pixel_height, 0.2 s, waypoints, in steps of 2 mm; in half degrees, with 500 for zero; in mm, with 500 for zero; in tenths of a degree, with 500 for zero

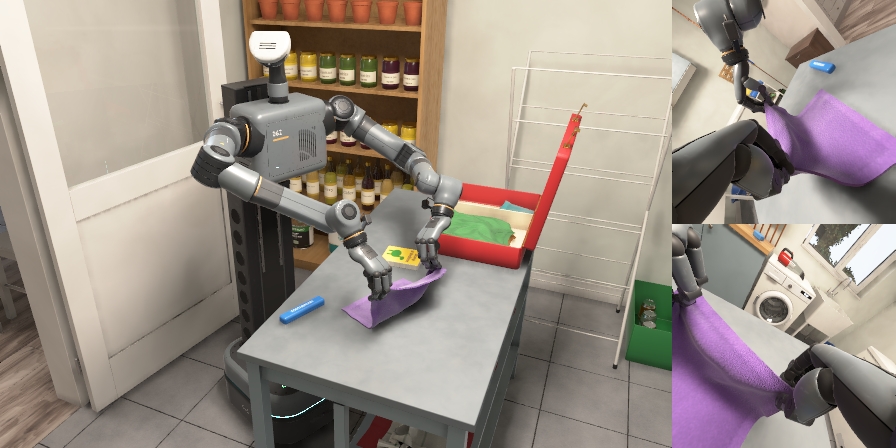R 94 825 1276, 0 100 -1, 71 0 -71, 0, tips 16 43 121, 25 59 124, 6 59 124, -13 53 121. L 258 827 1419, 16 95 -26, 71 7 70, 0, tips 14 -46 120, 24 -50 123, 6 -58 125, -13 -49 121. Base. Camera 1748, -1 44 90, 100 2 0

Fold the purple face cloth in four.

R384304449497498497500t505522489i499483493m500493497r500501500 L439275449499500499500t506480490i499513493m500510495r500500500 B500500500
